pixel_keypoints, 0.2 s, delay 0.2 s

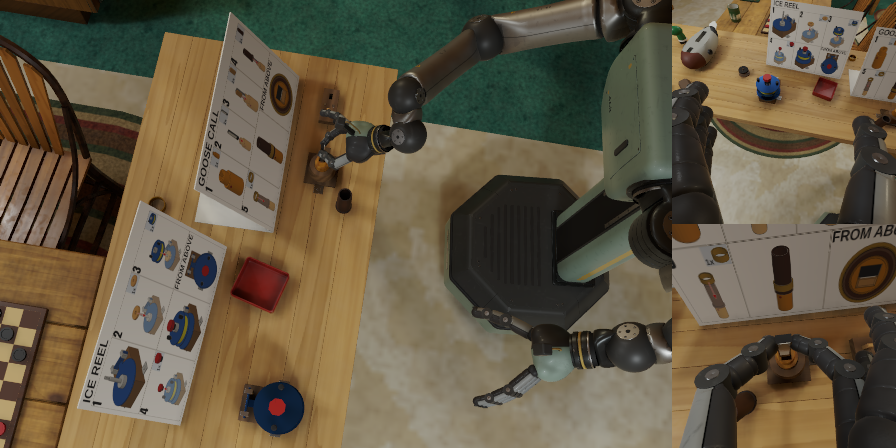R -24 -173 1606, -74 4 67, 19 -95 26, 8, tips 0 -14 144, 23 77 145, 0 12 147, -23 78 145. L 249 223 1186, -88 15 45, 0 -95 31, 126, tips 0 76 145, 23 -74 147, 0 -74 147, -23 -74 147. Base. Camera 1650, 3 -27 -96

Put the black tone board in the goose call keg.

R528380501487393503490380501t500514494i500500500m500477489r500500500 L718689500643632500649762500 B500500500
